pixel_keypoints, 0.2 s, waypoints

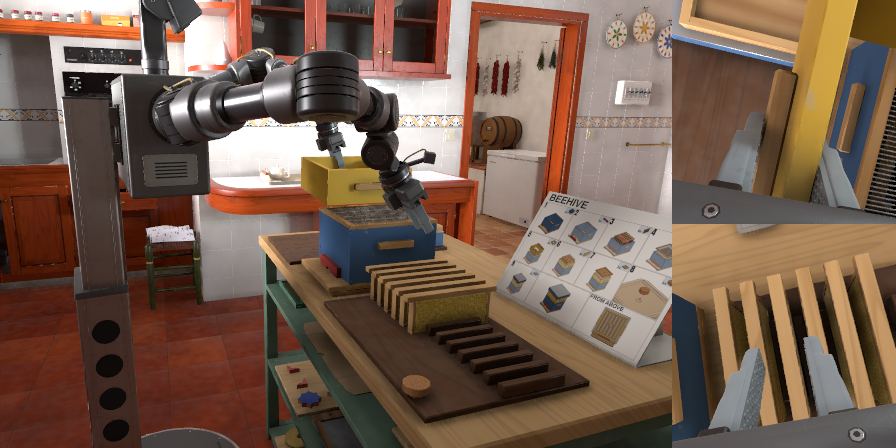R 197 3 1108, 50 78 38, 34 22 -91, 31. L 13 -177 1559, 29 88 37, 35 26 -90, 31. Base. Camera 470, 1 -97 -23

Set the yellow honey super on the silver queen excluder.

R562436499580497500591504500 L501364470515419477512417459 B500500500
